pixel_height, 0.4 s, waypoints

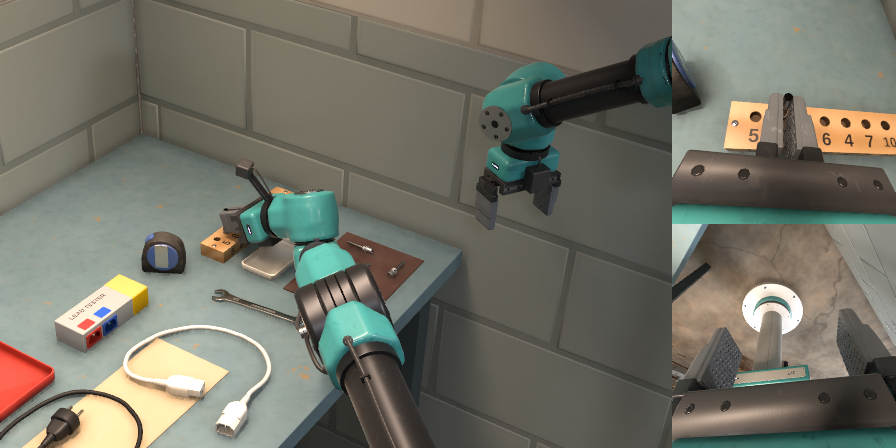R 304 818 1312, 0 100 0, 90 0 44, 94. L -140 992 1523, -74 42 52, 58 1 82, 7. Camera 1047, 2 55 84, 100 -4 0

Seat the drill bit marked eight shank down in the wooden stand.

L231222050500500500493
